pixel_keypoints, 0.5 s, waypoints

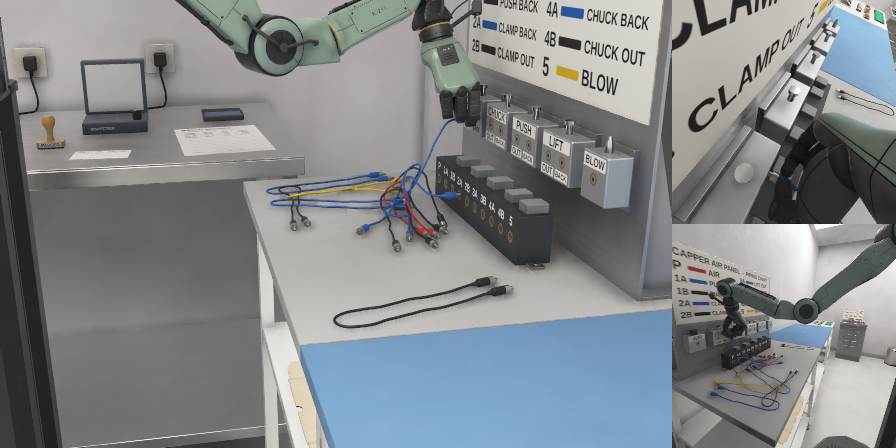R 249 -199 1590, 16 77 61, 21 58 -79, 0, tips 23 42 129, 24 68 131, 8 54 75, -14 52 67. Base. Camera 477, -1 -95 -32

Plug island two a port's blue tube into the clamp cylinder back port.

R629263501631341501634349501t503522487i505477484m500500500r500500500
